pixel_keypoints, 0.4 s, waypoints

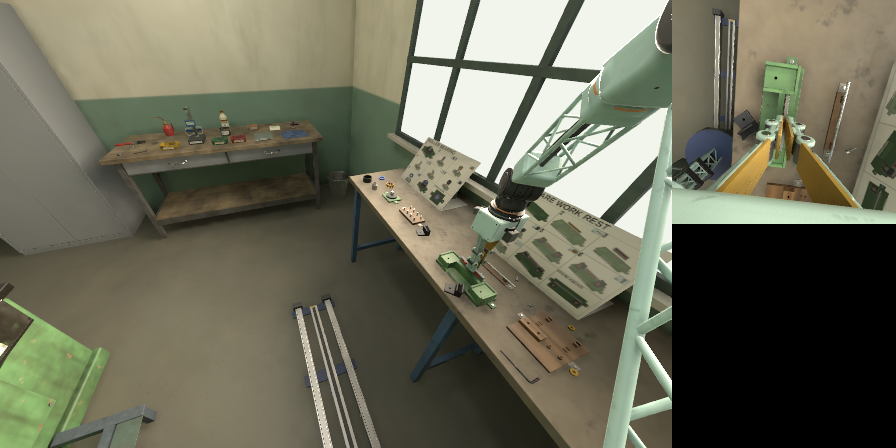R 516 152 837, 0 78 63, 95 -20 25, 5. Base. Camera 728, 0 -78 -63

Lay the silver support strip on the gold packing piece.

R648526504634561506637560502 B500500500
